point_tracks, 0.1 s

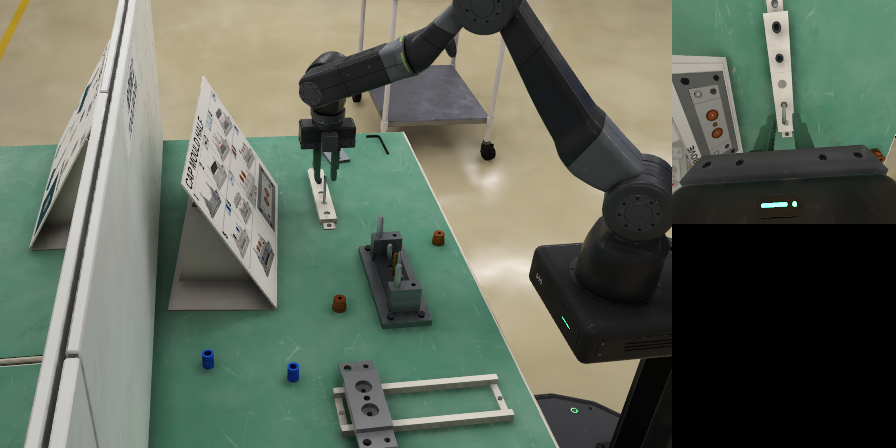R -22 -104 1631, -4 83 56, 99 -5 15, 23. Base. Camera 917, 4 -83 -56
0: (326.5, 121.8, 1.564)
1: (314.1, 173.8, 1.628)
2: (334.6, 172.9, 1.634)
base: (0.000, 0.000, 0.000)

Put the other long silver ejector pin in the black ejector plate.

0: (326.4, 125.8, 1.569)
1: (314.0, 177.4, 1.633)
2: (334.4, 176.5, 1.640)
